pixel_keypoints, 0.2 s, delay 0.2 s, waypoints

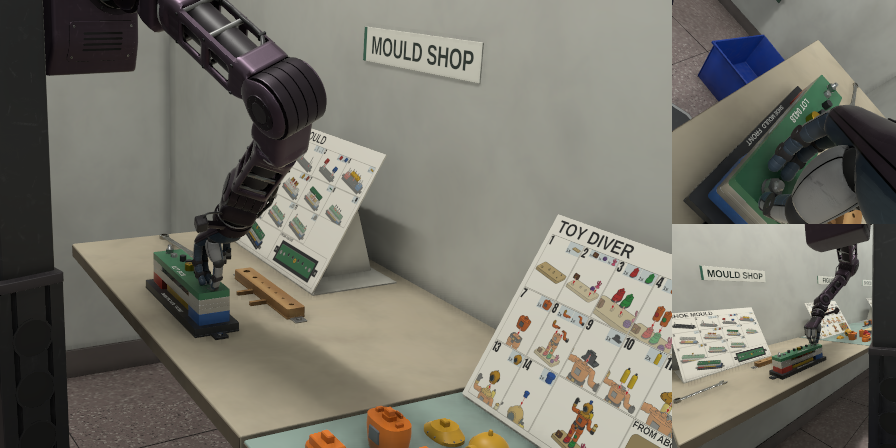R -211 96 1524, -3 96 26, -59 -23 78, 17, tips 13 25 104, 20 54 105, 5 55 105, -8 34 53, -18 33 48. Base. Camera 594, 4 -96 -27

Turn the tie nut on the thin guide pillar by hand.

R375480501384588503365580499t500500500i500500500m500500500r500500502l500500501 B500500500
